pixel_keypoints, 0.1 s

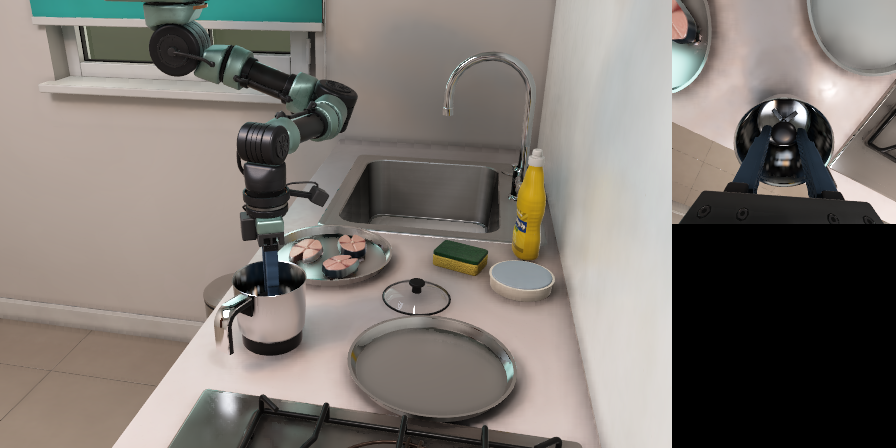R -102 106 1016, 1 91 41, 21 40 -89, 37. Camera 603, -1 -91 -41

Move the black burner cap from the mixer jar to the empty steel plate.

R430457482432553479436574487
